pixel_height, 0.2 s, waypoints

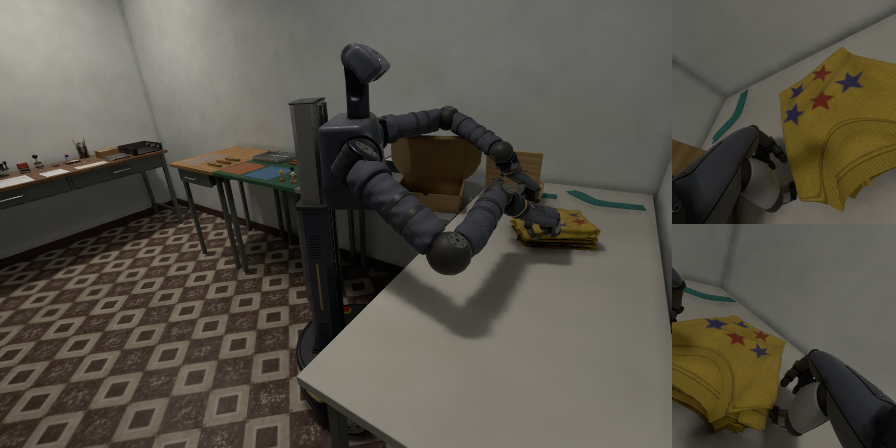R 581 501 897, 33 93 15, 93 -30 -22, 17, tips 15 24 124, 15 69 125, 6 43 74, -10 40 66, -21 39 59. L 629 507 1116, -5 100 1, -99 -5 14, 17, tips 15 -24 124, 15 -69 125, 6 -44 75, -10 -40 66, -22 -39 59. Base. Camera 561, -3 42 91, 100 8 0

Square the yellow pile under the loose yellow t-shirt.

R543233059t500500500i500499501m500500500r500500500l500500500 L523208053500500500499t501500500i500500500m500500500r500500500l500500500 B500500500
